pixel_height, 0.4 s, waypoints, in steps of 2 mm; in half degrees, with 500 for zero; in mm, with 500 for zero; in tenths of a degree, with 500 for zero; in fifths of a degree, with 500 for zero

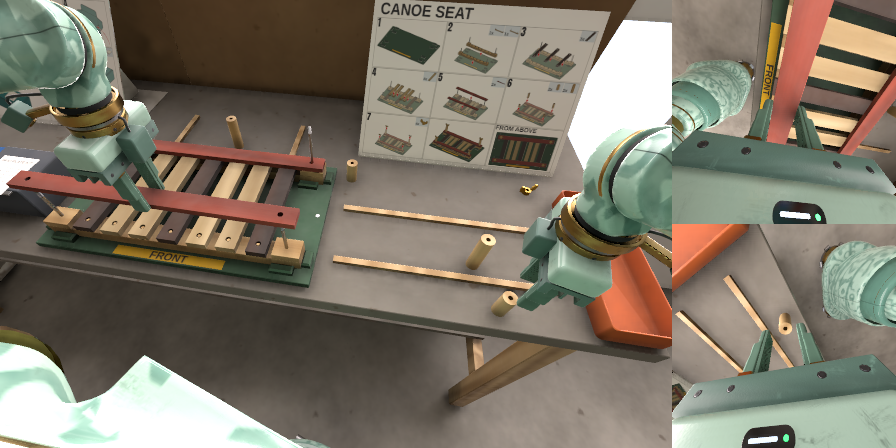R 263 389 194, -1 100 0, -43 0 -90, 35. L -282 342 324, 0 100 -1, 17 1 98, 31. Base. Head 25 52. Camera 1294, 0 79 62, 100 0 0

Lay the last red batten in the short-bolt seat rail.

R529287453 L148199471501500499490
